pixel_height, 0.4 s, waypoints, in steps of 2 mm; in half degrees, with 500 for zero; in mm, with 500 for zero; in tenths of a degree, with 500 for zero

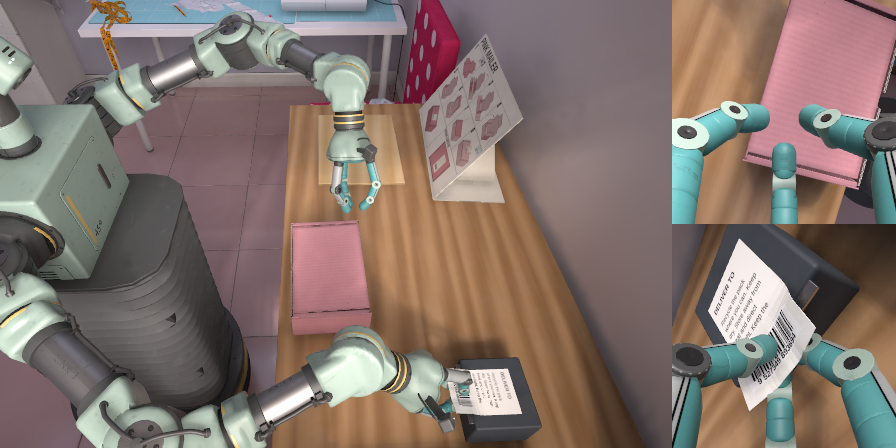R 211 721 260, 75 66 5, -66 75 -4, 0, tips 0 -13 144, 5 -1 144, -5 -1 145. L 41 613 601, 7 86 -50, -62 -36 -70, 24, tips 0 20 146, 17 -10 146, -17 -10 147. Base. Camera 1586, 1 75 66, 100 -1 0

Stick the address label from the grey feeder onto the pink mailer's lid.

R455391433500500502500t500505499i491498496m510498495 L352203487501500499501t500499500i500500500m500500500 B500500500
